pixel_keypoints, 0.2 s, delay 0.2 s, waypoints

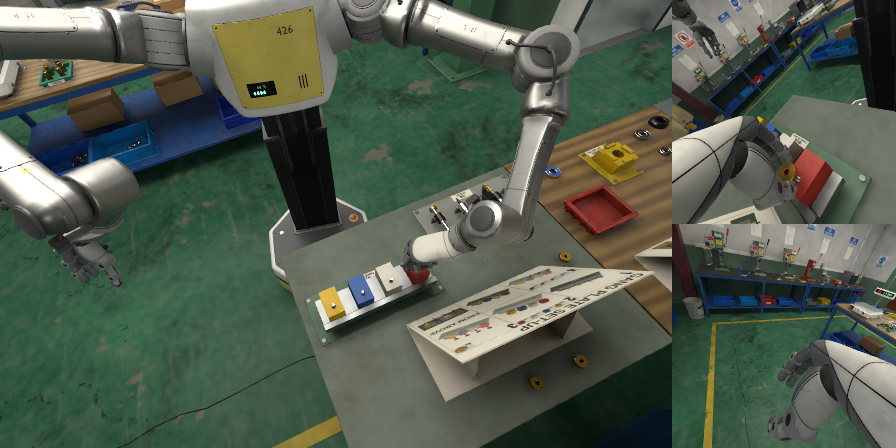R -451 102 629, 2 82 58, -94 -18 29, 51, tips 13 17 134, 26 84 135, 7 84 136, -11 43 71. L 212 99 820, 8 54 84, 100 -6 -6, 21, tips 15 -31 134, 25 -69 135, 7 -68 135, -11 -46 60. Base. Camera 880, -9 -54 -84

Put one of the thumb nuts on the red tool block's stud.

R235502500280584498252570501t500500500i500501500m500500500r500500499 L589524508588559507578559506t498484495i499508498m500506497r500501501
